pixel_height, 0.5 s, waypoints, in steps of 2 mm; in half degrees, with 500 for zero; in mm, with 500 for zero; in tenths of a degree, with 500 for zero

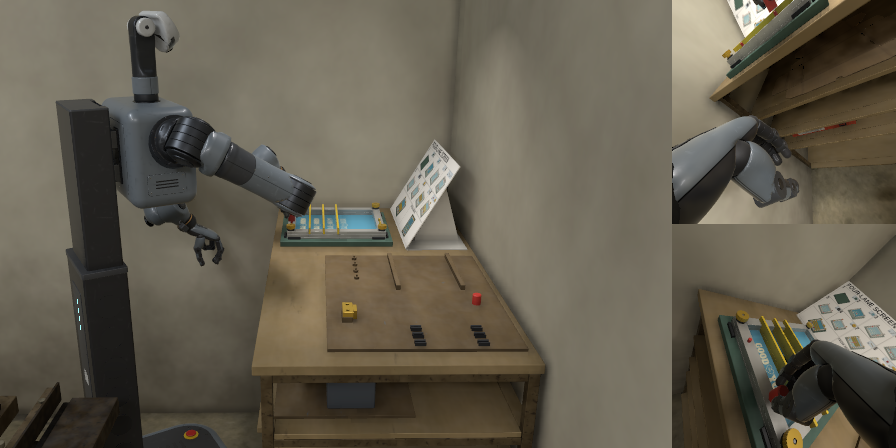R -137 634 2044, 3 100 1, 78 -3 63, 13, tips 17 33 123, 25 62 124, 6 62 125, -14 43 57. L -411 810 2067, 1 100 0, -86 1 -52, 30, tips 17 -24 124, 26 -70 125, 6 -70 125, -13 -41 66. Base. Camera 1597, 0 31 95, 100 -1 0

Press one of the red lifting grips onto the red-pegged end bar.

R290214477500500500487t502517495i499493498m500489496r500500500 L208259394500500500501t500500500i500500500m500500500r500500499 B500500500
